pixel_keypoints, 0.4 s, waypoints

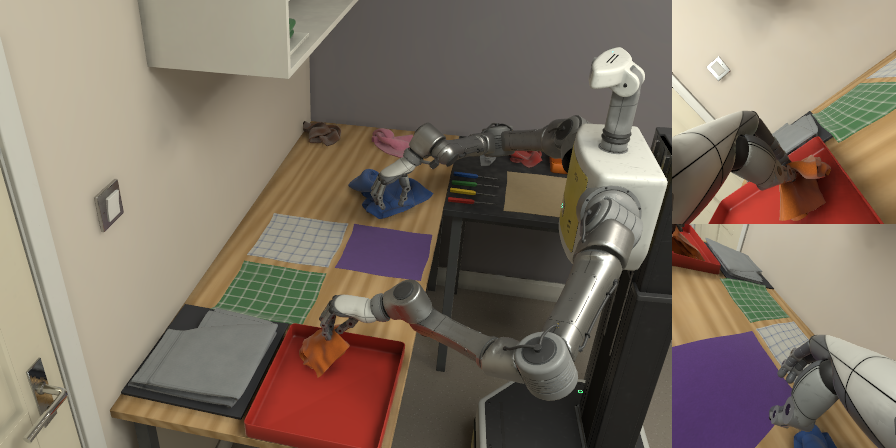R 173 -64 2122, 0 85 52, -98 10 -17, 43, tips 14 21 134, 25 80 135, 6 80 135, -12 81 132. L -10 257 1657, -42 71 56, 87 48 5, 0, tips 17 -39 136, 18 -54 135, 7 -52 134, -11 -51 131. Base. Camera 1195, 0 -85 -53

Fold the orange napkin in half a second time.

R556417500564466500545469500t500500500i500499500 L525620501510672501503667502t503472490i503515494m499504498r500499500 B500499500
